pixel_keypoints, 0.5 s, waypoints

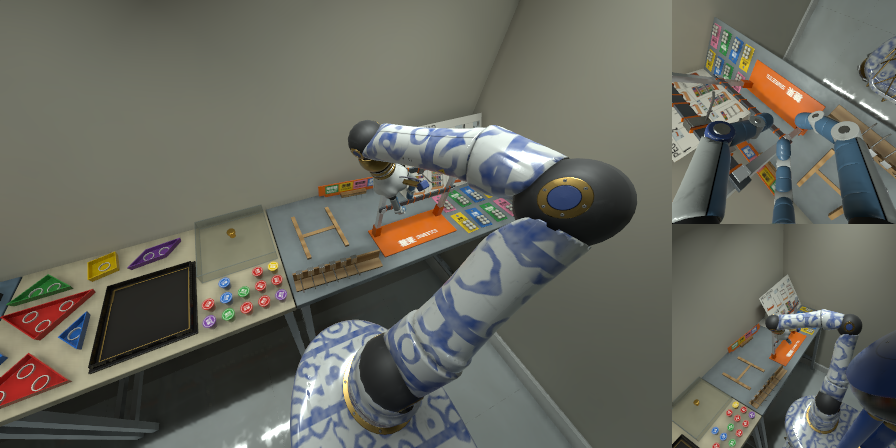R 184 -66 677, 49 41 77, -79 58 19, 30, tips 0 -23 147, 20 12 147, -20 11 146. Base. Head -22 48. Camera 738, 0 -67 -74

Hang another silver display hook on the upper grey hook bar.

R502509677529524649514538652i500500500m500500500 B500500500
